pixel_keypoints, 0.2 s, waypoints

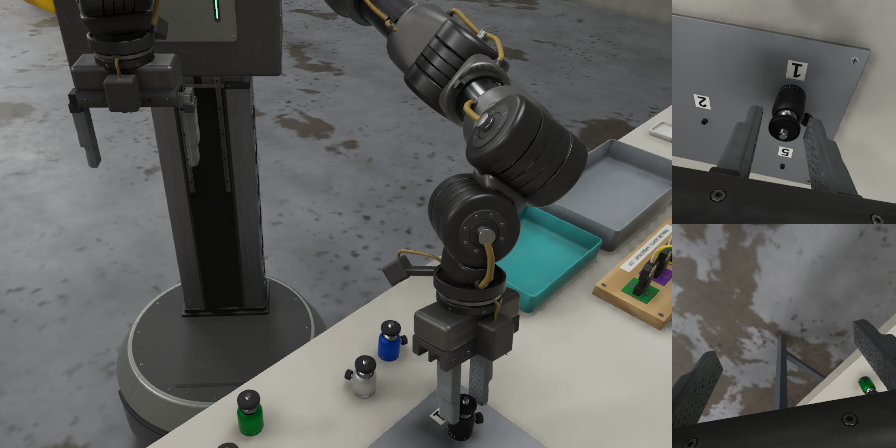R -237 -85 733, -2 82 58, 100 -2 6, 110. L 137 189 635, 4 93 36, 79 -25 56, 36. Camera 576, 2 -82 -58

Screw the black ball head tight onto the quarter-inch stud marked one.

R290255500 L631613501643746501609778500
